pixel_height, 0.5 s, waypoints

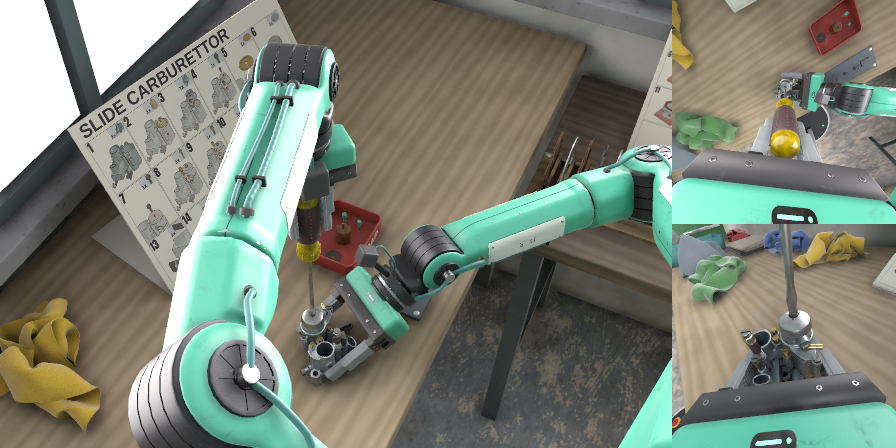R -30 1034 647, -77 47 -44, -49 0 87, 75. L -38 772 661, 3 100 -9, 94 0 34, 31. Base. Camera 1053, -1 76 65, 100 1 0

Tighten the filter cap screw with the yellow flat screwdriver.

R319349019501500500490 L307222280500602500469 B500500500
